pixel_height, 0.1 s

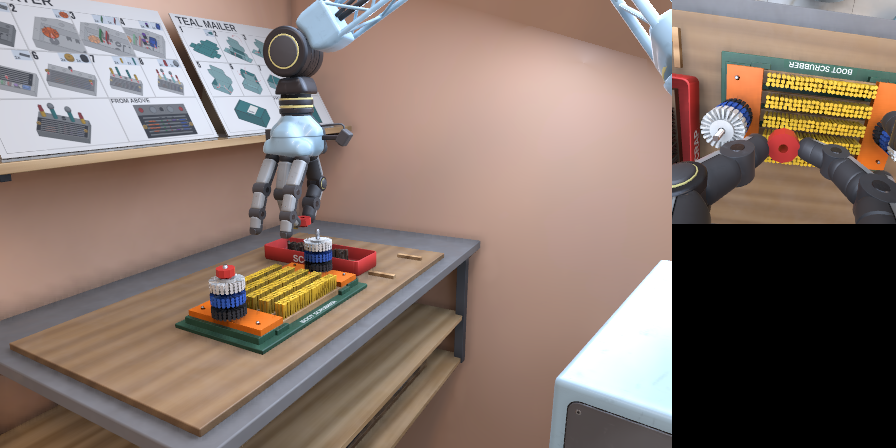R -68 200 903, 1 100 -1, -47 0 -88, 23, tips 0 -25 176, 30 94 177, 0 22 178, -30 95 176. Camera 376, -1 24 97, 100 2 0

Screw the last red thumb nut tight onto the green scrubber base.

R310202186501500500485t500509497i500501500m500485495r500501500
